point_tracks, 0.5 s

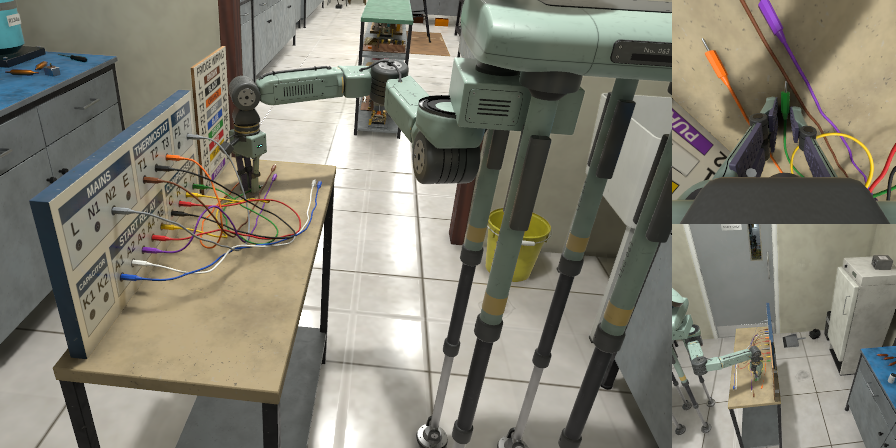R -224 -105 1408, -2 85 52, 78 33 -52, 16. Base. Camera 1410, 4 -87 -49
0: (247.0, 140.8, 1.345)
1: (245.4, 181.2, 1.417)
2: (255.0, 185.3, 1.398)
base: (0.000, 0.000, 0.000)

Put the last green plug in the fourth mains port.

0: (247.8, 142.1, 1.352)
1: (245.1, 182.7, 1.421)
2: (254.6, 186.8, 1.402)
